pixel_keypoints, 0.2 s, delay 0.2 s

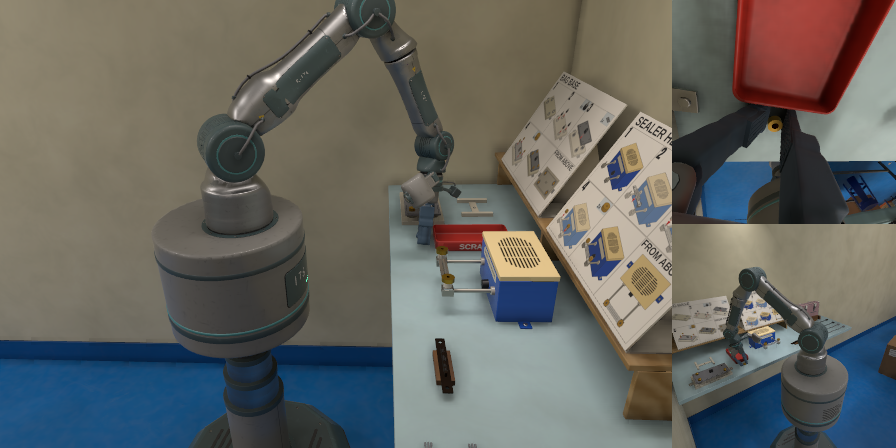R 231 41 1348, -7 97 22, -11 21 -97, 19. Base. Camera 644, -5 -90 -43

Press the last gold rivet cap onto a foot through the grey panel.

R591455500586520497586524503 B500500500
